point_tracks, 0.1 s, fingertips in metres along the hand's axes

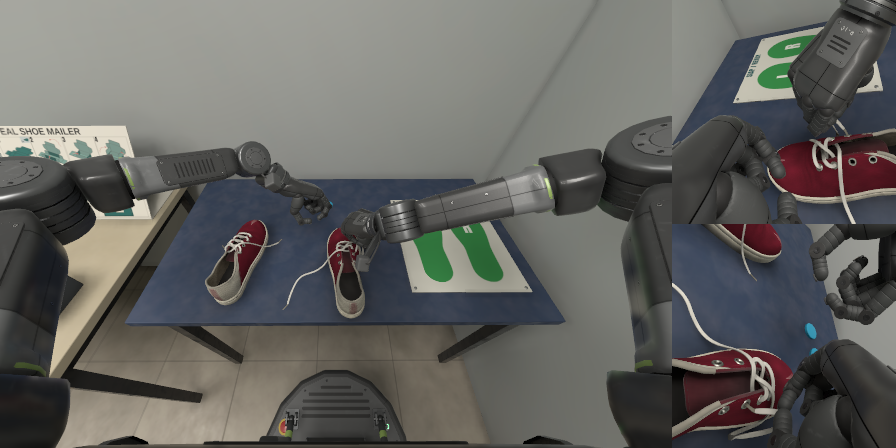R 61 52 618, 16 49 86, -78 -47 41, 0, tips 18 39 107, 19 51 108, 6 44 68, -10 41 61, -22 40 55. L -57 -5 604, 15 83 53, -88 36 -31, 6, tips 17 -32 107, 18 -62 108, 6 -44 74, -10 -40 66, -21 -39 59. Base. Head 0 46. Camera 606, 0 -66 -75
0: (353.0, 220.0, 0.515)
1: (360.0, 243.6, 0.614)
2: (354.0, 239.9, 0.622)
3 thumb: (0.018, 0.039, 0.107)
4 index: (0.019, 0.051, 0.108)
5 middle: (0.006, 0.044, 0.068)
6 ring: (-0.010, 0.041, 0.061)
7 little: (-0.022, 0.040, 0.055)
10: (304.1, 179.6, 0.539)
11: (309.6, 223.0, 0.600)
12: (318.2, 219.6, 0.608)
13 thumb: (0.017, -0.032, 0.107)
14 index: (0.018, -0.062, 0.108)
15 middle: (0.006, -0.044, 0.074)
16 ring: (-0.010, -0.040, 0.066)
17 little: (-0.021, -0.039, 0.059)
base: (0.000, 0.000, 0.000)
head: (-0.001, 0.800)

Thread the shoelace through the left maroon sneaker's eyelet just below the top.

0: (354.8, 219.7, 0.519)
1: (358.7, 245.0, 0.616)
2: (352.7, 241.3, 0.624)
3 thumb: (0.018, 0.042, 0.105)
4 index: (0.020, 0.047, 0.106)
7 little: (-0.021, 0.041, 0.054)
10: (304.2, 179.7, 0.540)
11: (309.7, 223.0, 0.600)
12: (318.2, 219.7, 0.608)
14 index: (0.018, -0.061, 0.107)
15 middle: (0.007, -0.044, 0.074)
